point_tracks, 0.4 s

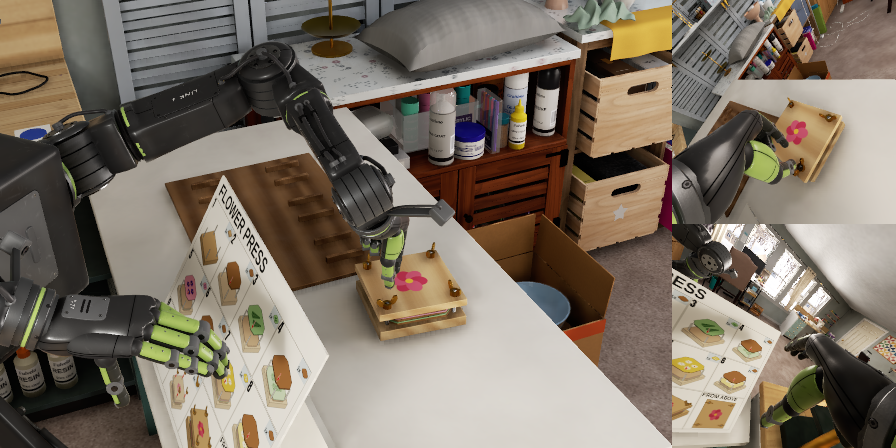R -171 155 890, 45 73 51, 89 -42 -19, 96, tips 15 -12 123, 21 106 124, 4 107 125, -13 107 122, -28 105 102. L 85 73 1300, 5 84 54, -26 53 -80, 10, tips 15 -29 125, 16 -65 126, 7 -44 75, -10 -40 66, -22 -39 60. Base. Camera 870, -4 -84 -54
0: (99.0, 292.7, 0.829)
1: (120.4, 395.5, 0.901)
2: (217.0, 351.8, 0.879)
3: (0.015, -0.012, 0.123)
4: (0.021, 0.106, 0.124)
5: (0.004, 0.107, 0.125)
6: (-0.013, 0.107, 0.122)
7: (-0.028, 0.105, 0.102)
10: (390.6, 203.1, 1.235)
11: (389.4, 277.4, 1.287)
12: (393.7, 265.7, 1.312)
13: (0.015, -0.029, 0.125)
14: (0.016, -0.065, 0.126)
15: (0.007, -0.044, 0.075)
16: (-0.010, -0.040, 0.066)
17: (-0.022, -0.039, 0.060)
base: (0.000, 0.000, 0.000)

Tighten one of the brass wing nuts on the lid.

0: (98.3, 293.0, 0.829)
1: (119.8, 395.8, 0.901)
2: (216.4, 352.0, 0.879)
3: (0.014, -0.012, 0.123)
5: (0.004, 0.106, 0.125)
7: (-0.029, 0.105, 0.102)
10: (384.3, 218.2, 1.227)
11: (386.2, 292.2, 1.280)
12: (384.5, 279.9, 1.305)
14: (0.016, -0.064, 0.126)
17: (-0.021, -0.039, 0.060)
